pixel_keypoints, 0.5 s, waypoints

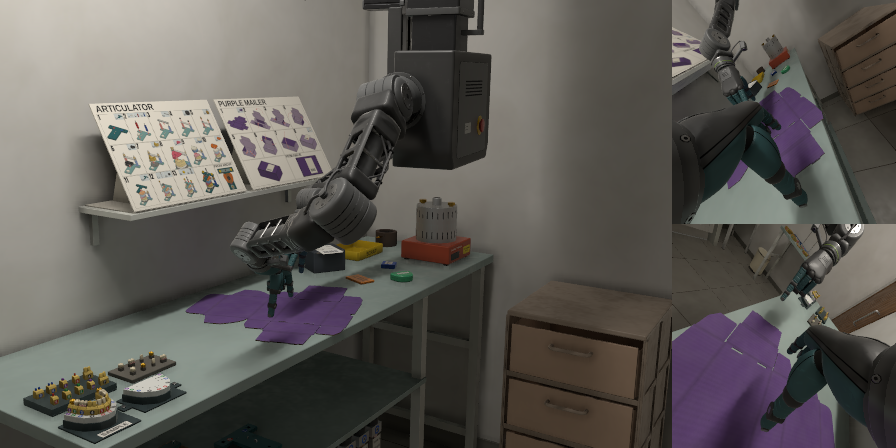R -120 142 2071, -15 95 26, -35 20 -91, 72, tips 15 -12 123, 15 105 124, 6 44 74, -10 40 66. L -136 194 1828, 4 94 33, -35 32 -88, 72, tips 15 12 123, 16 -106 124, 6 -44 75, -10 -40 66. Base. Camera 671, 0 -98 -20

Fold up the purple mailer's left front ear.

R462513500462568498450579502t500500500i500500501m500501500r500500500 L440548500436627500451604500t500500500i501500500m500500501r500500500 B482375555
